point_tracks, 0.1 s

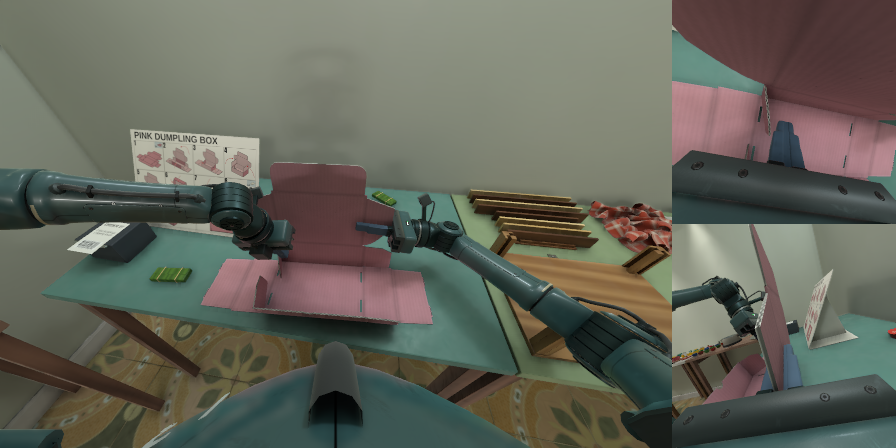R 60 3 542, -99 -14 0, 8 -60 79, 2. L -127 69 538, 19 46 87, 98 -4 -19, 0. Base. Head 0 42. Camera 509, 0 -74 -67
0: (408.9, 230.9, 0.543)
1: (359.9, 226.9, 0.534)
2: (359.9, 221.4, 0.551)
10: (257.9, 229.8, 0.434)
11: (286.0, 251.6, 0.536)
12: (278.2, 251.7, 0.540)
base: (0.000, 0.000, 0.000)
head: (-0.001, 0.734)

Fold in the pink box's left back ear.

0: (408.8, 231.7, 0.545)
1: (360.0, 227.6, 0.537)
2: (359.9, 222.6, 0.553)
10: (255.2, 227.6, 0.423)
11: (284.1, 251.0, 0.524)
12: (276.0, 251.1, 0.528)
head: (-0.004, 0.734)
